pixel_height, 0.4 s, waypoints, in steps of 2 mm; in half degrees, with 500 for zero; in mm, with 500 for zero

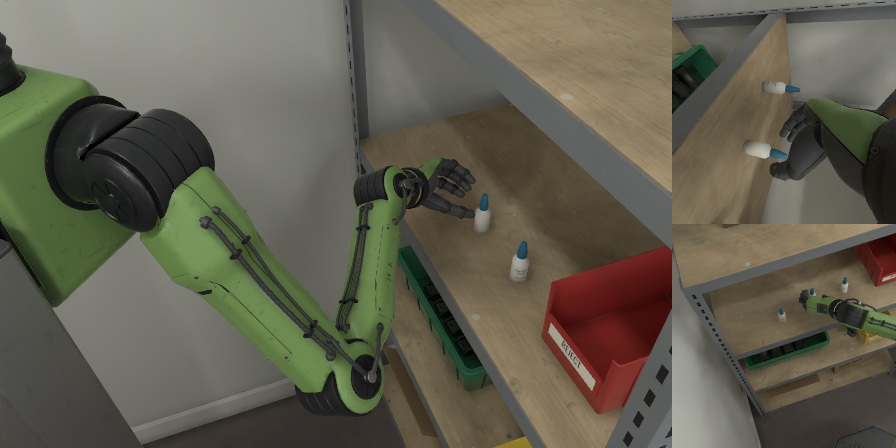R 168 678 779, 82 58 3, -4 0 100, 45, tips 15 17 124, 21 77 125, 4 77 125, -13 77 122. Camera 1792, -6 67 74, 100 9 0

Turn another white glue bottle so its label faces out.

R479214535500500500499t500500500i500499500m500499500r500500500
